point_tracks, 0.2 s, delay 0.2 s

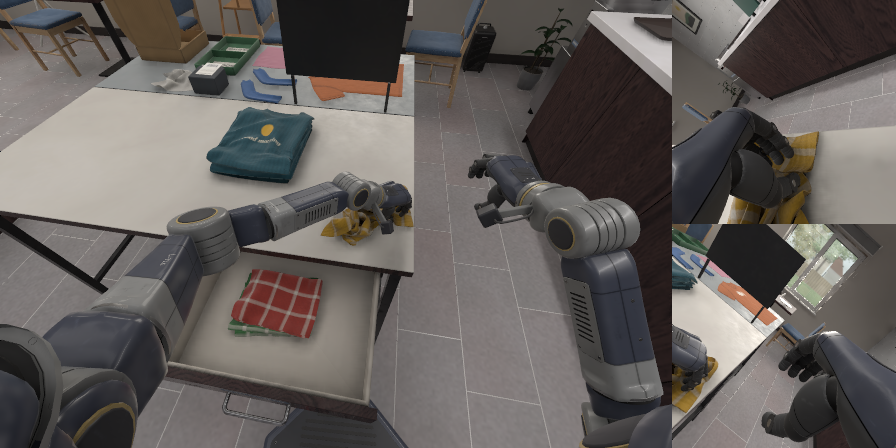R 290 -70 572, -2 17 98, -4 -98 17, 52, tips 15 13 125, 21 81 125, 4 80 125, -13 81 122, -28 83 109. L 168 -26 790, 15 43 89, -87 49 -9, 18, tips 15 -30 124, 21 -63 125, 4 -63 125, -12 -64 122, -28 -65 109. Base. Head 5 52. Camera 1430, 0 -61 -79
0: (515.4, 167.0, 0.454)
1: (479.1, 205.9, 0.566)
2: (474.5, 171.9, 0.578)
3: (0.015, 0.013, 0.125)
4: (0.021, 0.081, 0.125)
5: (0.004, 0.080, 0.125)
6: (-0.013, 0.081, 0.122)
7: (-0.028, 0.083, 0.109)
10: (396.4, 191.0, 0.684)
11: (388.9, 216.9, 0.789)
12: (400.2, 210.4, 0.792)
13: (0.015, -0.030, 0.124)
14: (0.021, -0.063, 0.125)
15: (0.004, -0.063, 0.125)
16: (-0.012, -0.064, 0.122)
17: (-0.028, -0.065, 0.109)
base: (0.000, 0.000, 0.000)
head: (0.087, 0.907)

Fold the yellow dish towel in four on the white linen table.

0: (515.4, 166.9, 0.454)
1: (479.2, 205.9, 0.566)
2: (474.5, 171.8, 0.578)
4: (0.021, 0.080, 0.125)
6: (-0.013, 0.082, 0.122)
7: (-0.027, 0.083, 0.109)
10: (400.1, 193.7, 0.679)
11: (388.1, 217.6, 0.788)
12: (403.0, 209.2, 0.792)
13: (0.015, -0.024, 0.124)
14: (0.021, -0.069, 0.125)
15: (0.004, -0.069, 0.125)
16: (-0.012, -0.070, 0.122)
17: (-0.028, -0.072, 0.109)
